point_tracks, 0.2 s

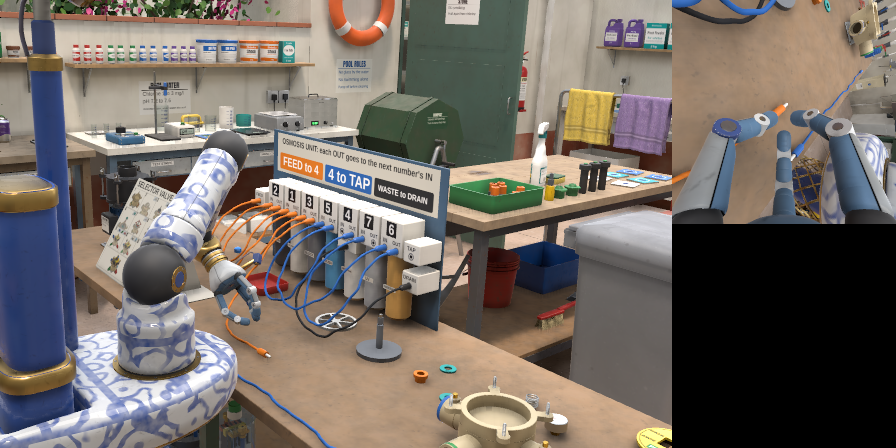R -197 214 1712, 58 76 -31, -31 -15 -94, 18, tips 0 -17 147, 15 8 146, -15 9 147. Base. Camera 741, 4 -96 -26
0: (223.7, 274.6, 1.749)
1: (254.3, 314.7, 1.730)
2: (247.4, 314.3, 1.694)
3: (0.000, -0.017, 0.147)
4: (0.015, 0.008, 0.146)
5: (-0.015, 0.009, 0.147)
base: (0.000, 0.000, 0.000)

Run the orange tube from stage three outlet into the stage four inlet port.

0: (225.9, 284.6, 1.746)
1: (255.0, 326.0, 1.724)
2: (247.6, 325.7, 1.689)
base: (0.000, 0.000, -0.001)
